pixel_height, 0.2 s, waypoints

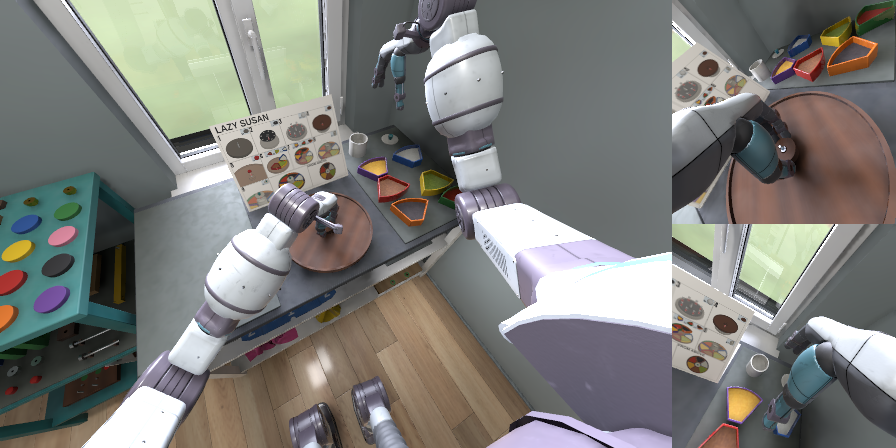R 160 349 715, 1 100 0, -37 1 93, 119, tips 21 -14 152, 30 130 154, 6 130 155. L -31 601 395, 0 100 0, -31 0 -95, 38, tips 21 -27 153, 34 -86 155, 9 -86 155. Base. Head -22 56. Camera 673, 0 83 55, 100 0 0

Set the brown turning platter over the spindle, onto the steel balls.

R387091323t500500500 L325224071500500500501t500501500i500499500m500499500 B500500500 E501500
